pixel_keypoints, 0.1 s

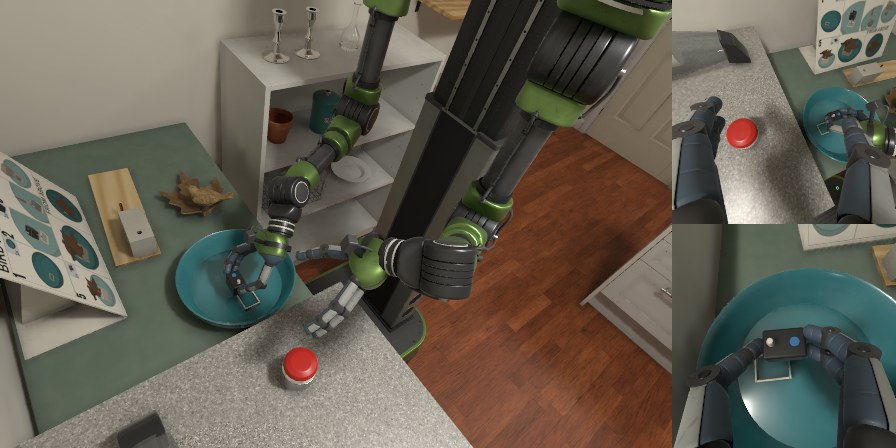R -227 128 931, -71 69 17, -54 -68 49, 40, tips 0 -29 145, 12 29 146, -12 29 146. L -45 111 682, -86 44 25, -19 -74 64, 126, tips 0 75 145, 12 -74 147, -12 -74 147. Base. Camera 1650, 19 -67 -72

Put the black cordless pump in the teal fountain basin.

R441537499411601502403579494t500518495i500483496m500483496 L535552500467545500480654500 B500500500
